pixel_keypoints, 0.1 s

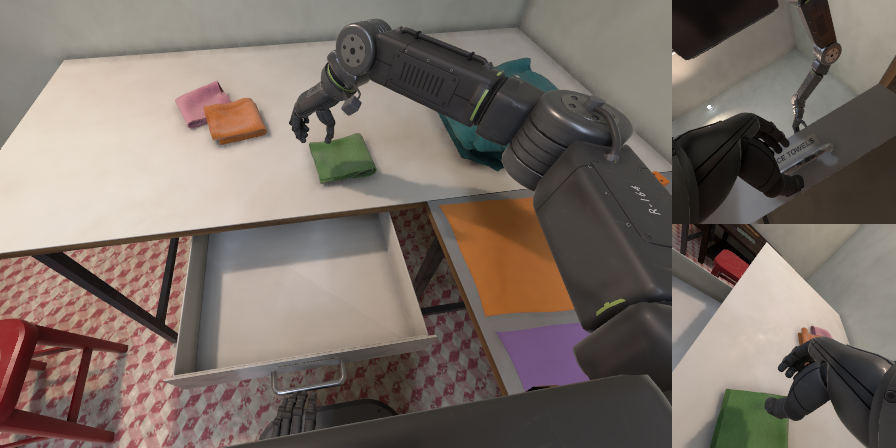R -41 -173 617, 7 53 84, -97 -15 17, 37, tips 13 15 104, 18 64 105, 3 64 105, -10 65 102, -23 66 92. L -41 298 502, 12 -59 80, 4 80 59, 39, tips 13 -13 104, 18 -65 105, 3 -65 105, -10 -66 102, -23 -68 92. Base. Head -9 54. Camera 1303, 0 -58 -81

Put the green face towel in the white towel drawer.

R470288501493373500464368502t500500500i500500500m500500500r500500500l500500501 L458888496t500501500i500500500m500500500r500500500l500500500 B500500500
